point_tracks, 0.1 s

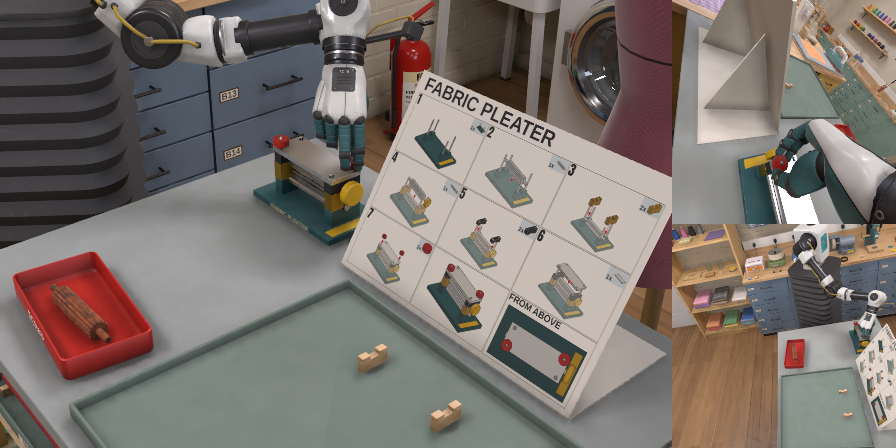R 25 -99 1452, 1 85 52, -6 52 -85, 17, tips 15 31 124, 24 63 125, 6 63 125, -10 42 56, -22 41 51. Base. Camera 786, 0 -85 -52
0: (351.3, 82.8, 1.389)
1: (352.2, 151.3, 1.468)
2: (351.0, 162.7, 1.437)
3: (0.015, 0.031, 0.124)
4: (0.024, 0.063, 0.125)
5: (0.006, 0.063, 0.125)
6: (-0.010, 0.042, 0.056)
7: (-0.022, 0.041, 0.051)
base: (0.000, 0.000, 0.000)

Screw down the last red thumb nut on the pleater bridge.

0: (351.7, 82.8, 1.390)
1: (352.8, 153.5, 1.462)
2: (349.7, 160.2, 1.444)
3: (0.017, 0.046, 0.119)
4: (0.022, 0.056, 0.122)
5: (0.006, 0.054, 0.121)
7: (-0.021, 0.041, 0.052)
